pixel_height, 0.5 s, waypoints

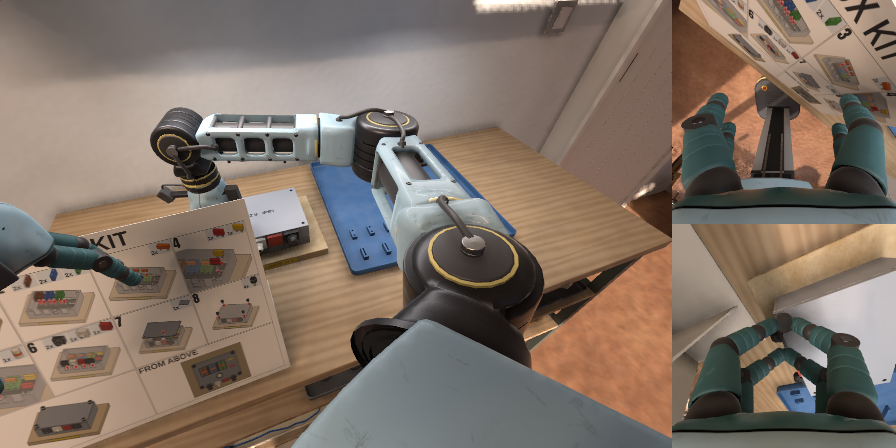R -214 444 407, 8 100 0, 2 0 100, 11, tips 18 -13 130, 19 14 131, -19 5 127, -19 -4 127. L -278 276 145, 0 100 0, 51 0 86, 112, tips 19 66 131, 19 -66 131, -19 -66 131, -19 66 131. Base. Head -59 45. Camera 542, 0 71 70, 100 0 0

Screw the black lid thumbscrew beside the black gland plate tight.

R219241098500657500489t501524487i500464476m500474482r500525482 L057315266 B500500500
